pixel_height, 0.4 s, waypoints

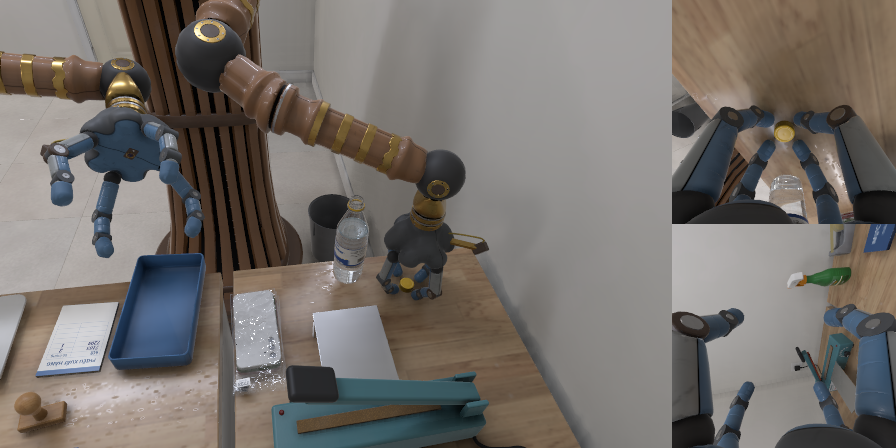R -245 394 403, 33 17 -93, 68 64 35, 149, tips 0 -85 179, 84 0 178, 0 84 178, -84 0 178. L 195 685 531, 0 100 0, 49 0 -87, 45, tips 0 32 179, 32 0 179, 0 -32 178, -32 0 179. Camera 703, 5 70 71, 100 -6 0

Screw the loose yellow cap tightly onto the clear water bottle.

R134211309500500500501t500500500i500500500m500500500r500500500 L406281017500500500486t500492501i492500500m500507501r508500500
